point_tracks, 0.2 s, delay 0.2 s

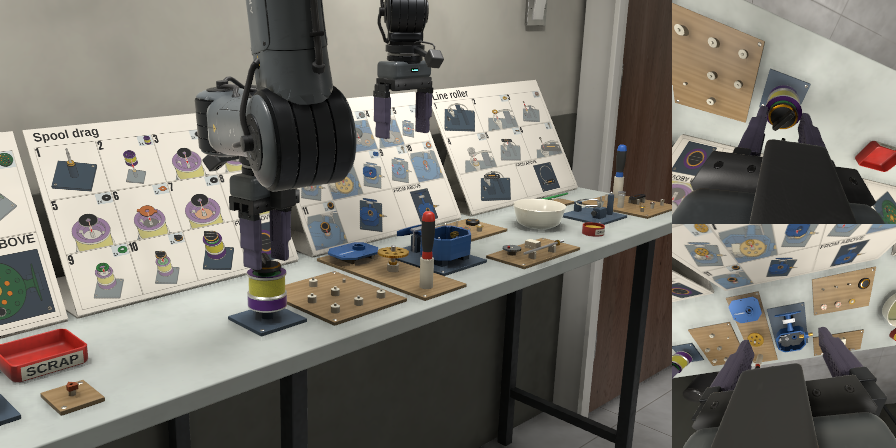R 123 -175 1465, 0 96 27, 75 -17 64, 94. L -101 45 1154, 0 96 26, -63 20 -75, 46. Camera 1254, 0 -96 -27
0: (403.6, 61.3, 1.433)
1: (379.7, 130.8, 1.429)
2: (423.1, 124.7, 1.501)
10: (263.5, 173.1, 1.122)
11: (249.2, 259.8, 1.129)
12: (280.9, 249.2, 1.178)

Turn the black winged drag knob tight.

10: (263.9, 172.9, 1.122)
11: (269.8, 260.9, 1.124)
12: (261.6, 247.6, 1.185)
